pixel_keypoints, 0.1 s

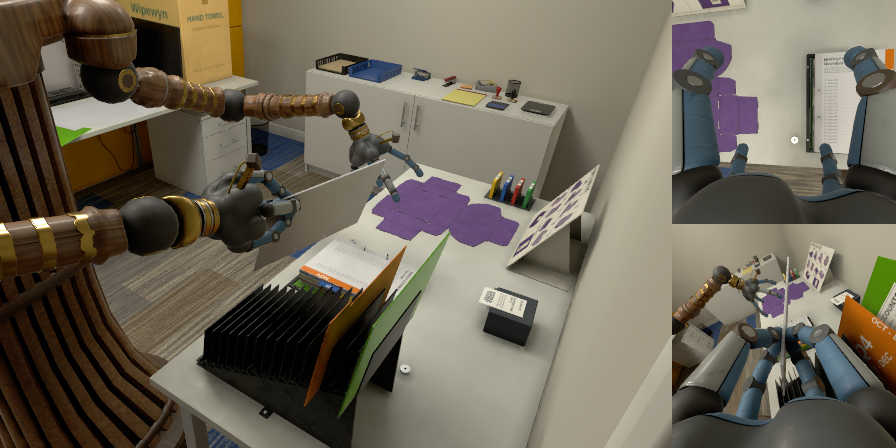R -92 -36 869, 59 -14 80, 10 99 10, 3, tips 0 -12 178, 12 1 177, 2 11 178, -10 -2 177. L 155 -106 1436, 45 84 30, 12 27 -95, 195, tips 0 110 179, 110 0 179, 0 -110 179, -110 0 179. Base. Camera 896, 6 -85 -53

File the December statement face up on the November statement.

R404484575454462555454476556t500522484i469494477m496468477r529505479 L533395500t500500500i500500500m500500500r500500500 B500500500
